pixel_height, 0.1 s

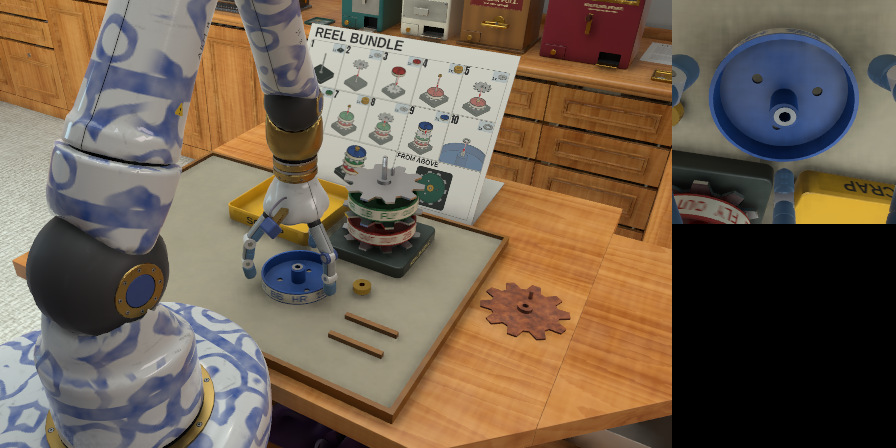R -51 531 745, 0 100 0, -67 0 75, 123, tips 0 -70 147, 60 35 147, -60 35 147. Base. Camera 572, 0 53 85, 100 -1 0

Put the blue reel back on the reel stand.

R297269031500500500498t500504500i499499500m501499500 B500500500
